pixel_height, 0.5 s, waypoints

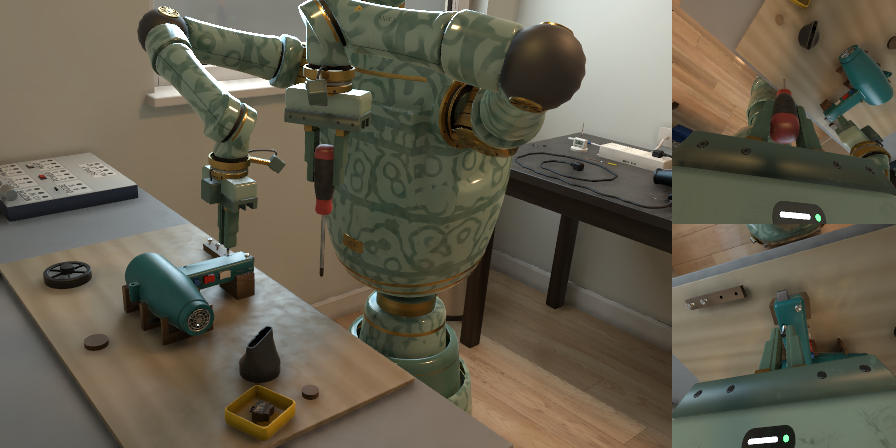R -171 473 1088, -5 100 2, 62 5 -78, 8. L -3 295 921, 0 100 0, -92 0 38, 29. Base. Camera 586, 1 37 93, 100 -4 0

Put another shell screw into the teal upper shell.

R227240107500500500497 L325173291500500500472 B500500500
